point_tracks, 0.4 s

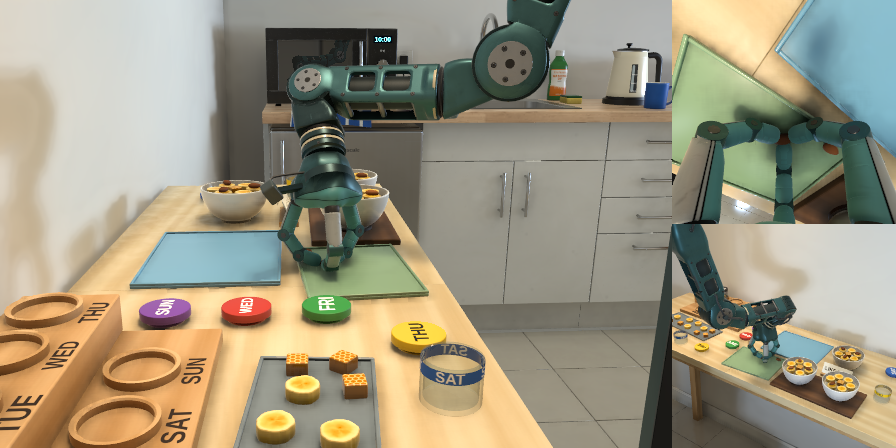R -14 60 866, 0 96 26, -23 -26 94, 12, tips 0 -14 136, 13 7 136, -12 7 136. Base. Camera 1109, 0 -96 -26
0: (324.4, 181.2, 0.834)
1: (327.0, 270.3, 0.851)
2: (322.2, 262.9, 0.881)
3: (0.000, -0.014, 0.136)
4: (0.013, 0.007, 0.136)
5: (-0.012, 0.007, 0.136)
base: (0.000, 0.000, 0.000)

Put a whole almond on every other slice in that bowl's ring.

0: (325.0, 150.0, 0.842)
1: (325.1, 237.7, 0.865)
2: (324.9, 233.5, 0.884)
3: (0.000, -0.011, 0.134)
4: (0.008, 0.005, 0.133)
5: (-0.007, 0.005, 0.133)
